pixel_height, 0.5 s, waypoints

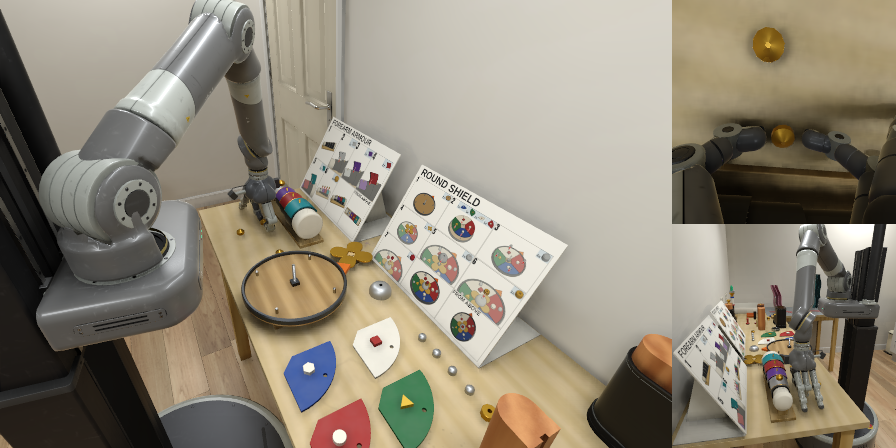R -239 653 1038, -2 100 4, -54 -4 84, 36, tips 0 -31 157, 30 122 159, 0 29 160, -30 124 157. Base. Camera 657, 0 53 85, 100 0 0

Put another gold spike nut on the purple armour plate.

R263222003500500500488t500505501i500503497m500492500r500500500 B500500500
